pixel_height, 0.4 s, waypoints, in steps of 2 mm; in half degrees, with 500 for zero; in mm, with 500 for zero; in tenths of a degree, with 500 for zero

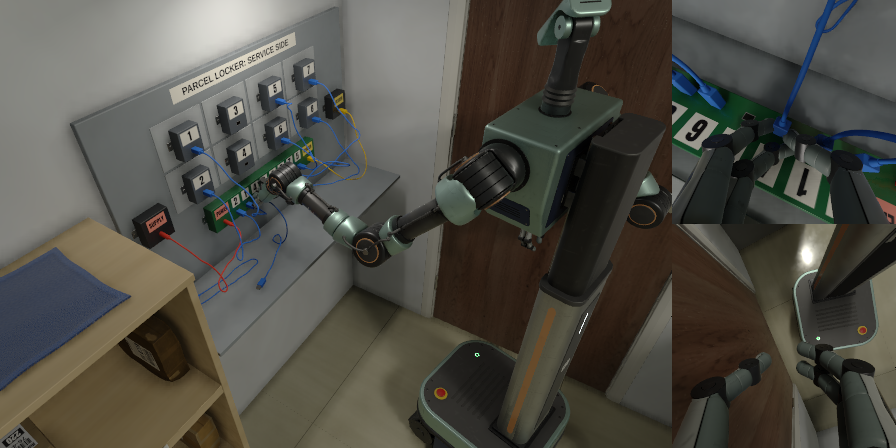R 613 1069 1197, 20 97 -15, -81 8 -58, 27, tips 0 -23 145, 12 22 147, -12 21 146. L -289 858 1228, -49 66 57, -47 36 -81, 0, tips 0 7 143, 12 -16 147, -12 8 141. Base. Camera 1849, -3 62 78, 100 5 0

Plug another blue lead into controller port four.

R532241390500500499499t500500500i500500500m500500500 L258196496t500504501i500497500m500497501 B501500499
